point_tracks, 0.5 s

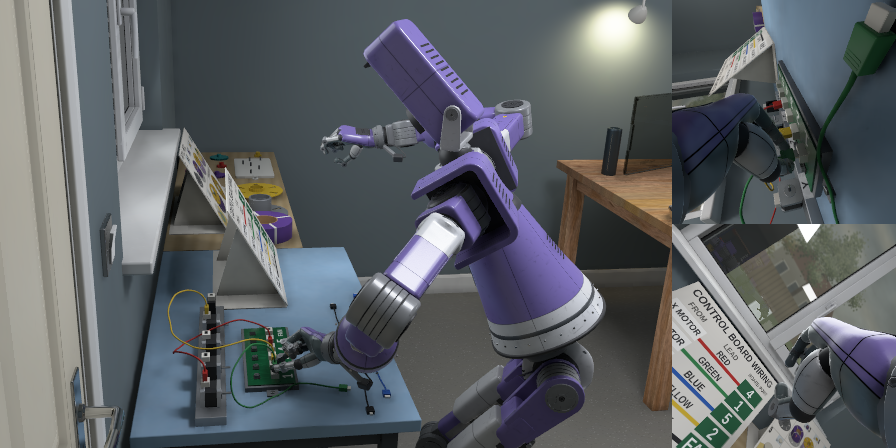R -20 -181 2108, -70 57 44, -71 -51 -48, 14, tips 17 27 106, 17 67 108, 7 43 74, -10 40 66. L -122 296 1604, -89 45 11, 9 41 -91, 2, tips 13 -35 124, 16 -60 125, 7 -45 62, -11 -43 55. Base. Camera 843, 3 -95 -32
0: (358.6, 130.5, 2.056)
1: (332.1, 160.8, 2.116)
2: (323.3, 154.0, 2.100)
3: (0.017, 0.027, 0.106)
4: (0.017, 0.067, 0.108)
5: (0.007, 0.043, 0.074)
6: (-0.010, 0.040, 0.066)
10: (327.5, 339.3, 1.591)
11: (277.0, 366.8, 1.594)
12: (276.7, 360.7, 1.614)
13: (0.013, -0.035, 0.124)
14: (0.016, -0.060, 0.125)
15: (0.007, -0.045, 0.062)
16: (-0.011, -0.043, 0.055)
base: (0.000, 0.000, 0.000)

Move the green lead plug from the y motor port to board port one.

0: (358.4, 130.6, 2.056)
1: (332.0, 160.9, 2.116)
2: (323.1, 154.1, 2.100)
3: (0.017, 0.026, 0.107)
4: (0.017, 0.068, 0.107)
6: (-0.010, 0.041, 0.066)
10: (327.5, 341.2, 1.592)
11: (277.3, 369.0, 1.595)
12: (277.1, 363.7, 1.613)
13: (0.022, -0.058, 0.115)
14: (0.021, -0.034, 0.113)
15: (0.007, -0.045, 0.063)
